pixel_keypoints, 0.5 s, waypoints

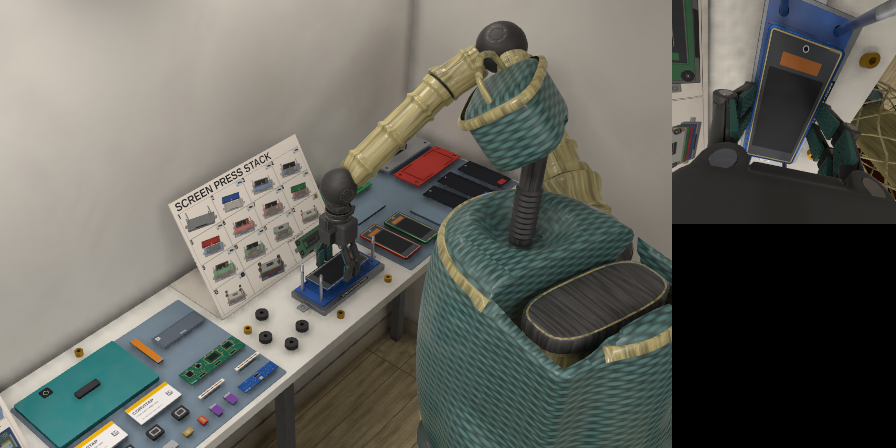R 5 101 1978, -1 81 59, 76 39 -52, 75. Base. Camera 1306, 1 -81 -59

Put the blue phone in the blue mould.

R501505501489552500514573503 B500500500
